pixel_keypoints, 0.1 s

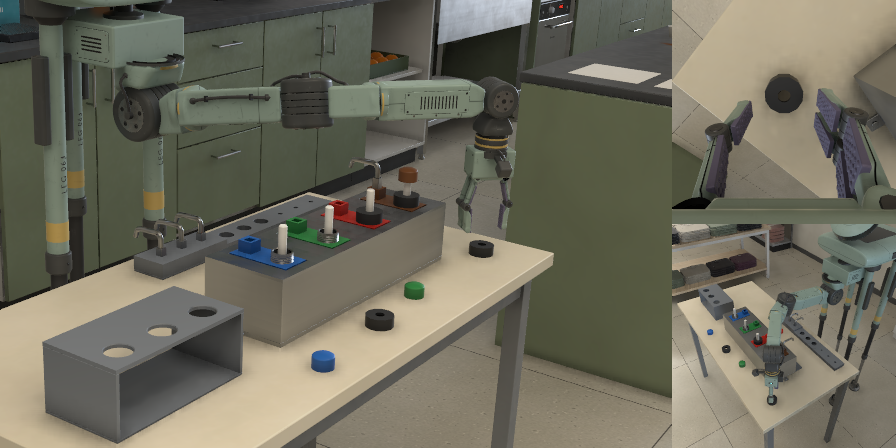R 288 -6 2185, -5 95 32, -97 3 -24, 66. Base. Camera 753, 5 -95 -32

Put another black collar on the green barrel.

R651408500666495501625497500 B500500500
